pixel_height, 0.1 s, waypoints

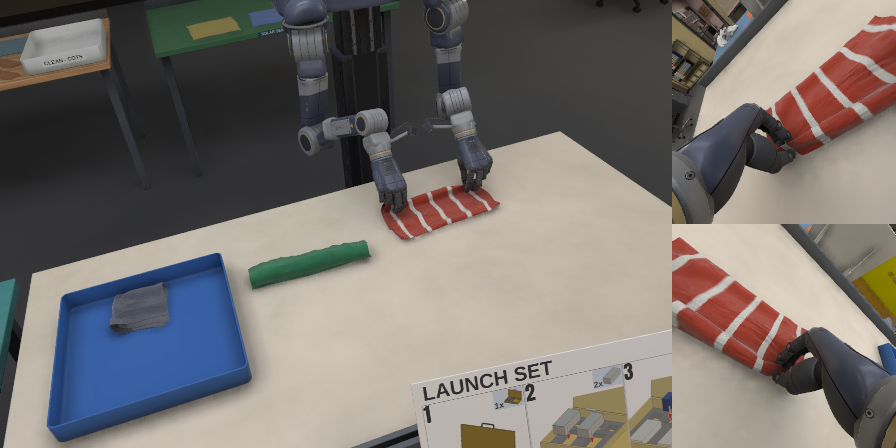R 75 900 1239, 0 100 0, 32 0 -95, 2, tips 17 35 125, 24 53 125, 7 53 125, -10 42 57, -22 42 51. L 282 900 1304, 0 100 -1, -31 1 95, 2, tips 16 -33 124, 23 -50 125, 6 -50 124, -10 -41 58, -21 -40 53. Base. Camera 916, -6 60 79, 100 10 0

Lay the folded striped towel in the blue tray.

R396204024501500500498t500517494i498493497m499494497r499501499l500500500 L469184023501500500498t500486495i498506497m499505498r500500500l500499499 B500500500
